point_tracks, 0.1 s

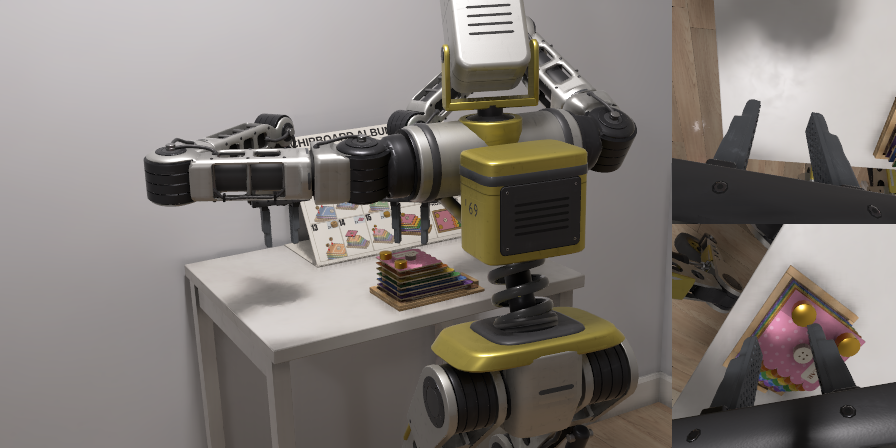R 142 24 1697, 5 96 28, -96 -3 28, 40. L -104 28 1710, 5 96 29, 95 -14 28, 40. Base. Camera 653, -5 -96 -29
0: (408.4, 173.8, 1.663)
1: (425.9, 236.1, 1.689)
2: (394.7, 235.0, 1.706)
10: (276.0, 176.5, 1.675)
11: (295.7, 235.3, 1.718)
12: (265.1, 239.8, 1.701)
base: (0.000, 0.000, 0.000)

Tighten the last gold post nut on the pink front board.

0: (430.6, 161.7, 1.656)
1: (448.0, 223.2, 1.689)
2: (416.1, 224.7, 1.691)
10: (276.1, 176.4, 1.675)
11: (295.8, 235.3, 1.718)
12: (265.2, 239.7, 1.701)
